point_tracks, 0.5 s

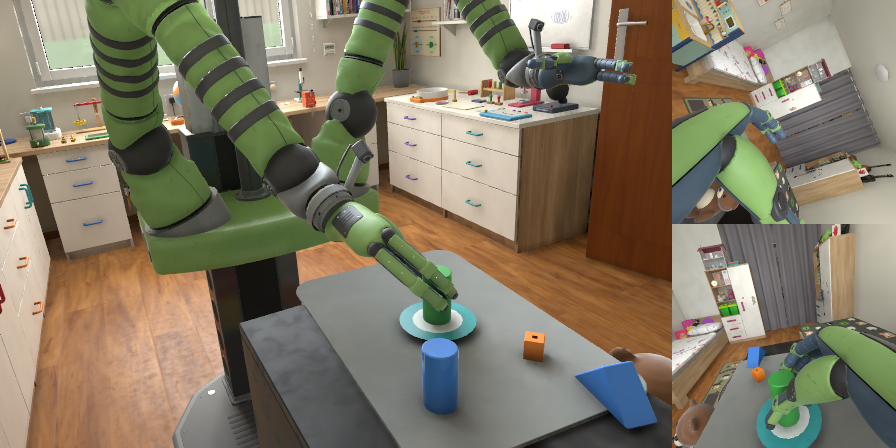R 122 78 632, 76 65 10, 2 13 -99, 35, tips 15 18 147, 23 68 143, 6 68 144. L 387 -250 847, -39 28 -88, -92 -21 34, 118, tips 15 27 141, 23 -110 144, 6 -110 144. Camera 364, -8 -93 -36
0: (361.8, 223.2, 0.621)
1: (432.4, 282.4, 0.659)
2: (441.9, 293.9, 0.605)
3: (0.015, 0.018, 0.147)
4: (0.023, 0.068, 0.143)
5: (0.006, 0.068, 0.144)
10: (575.1, 66.1, 0.953)
11: (531.1, 63.0, 0.871)
12: (623.4, 72.1, 0.824)
13: (0.015, 0.027, 0.141)
14: (0.023, -0.110, 0.144)
15: (0.006, -0.110, 0.144)

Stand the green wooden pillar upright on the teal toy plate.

0: (361.7, 223.5, 0.621)
1: (432.0, 282.4, 0.661)
2: (442.1, 294.7, 0.604)
3: (0.015, 0.017, 0.147)
4: (0.023, 0.070, 0.144)
5: (0.006, 0.071, 0.144)
10: (575.2, 66.2, 0.953)
11: (531.2, 63.1, 0.871)
12: (623.5, 72.1, 0.824)
